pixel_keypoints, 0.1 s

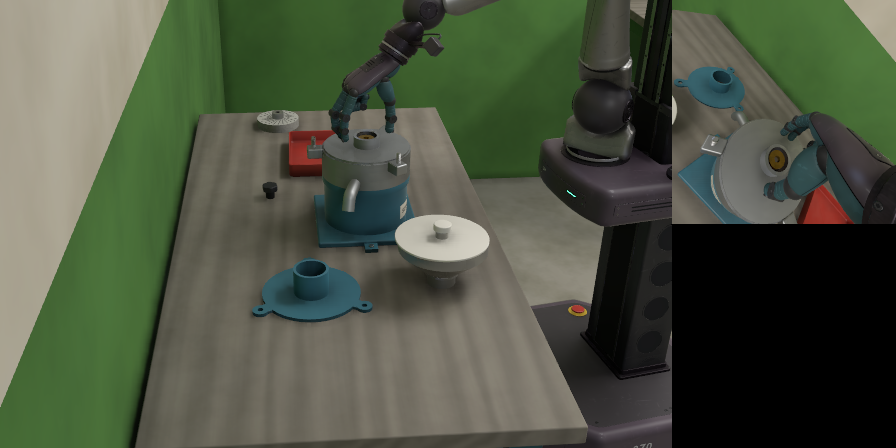R 55 -172 1565, 1 88 47, -94 17 -30, 75, tips 14 2 125, 24 92 126, 6 92 126, -10 40 66, -22 39 59. Base. Camera 784, 0 -88 -48

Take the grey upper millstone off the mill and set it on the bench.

R530275505552364504507374506t500499500i500500500m499501500r500500500l500500500 B500500500
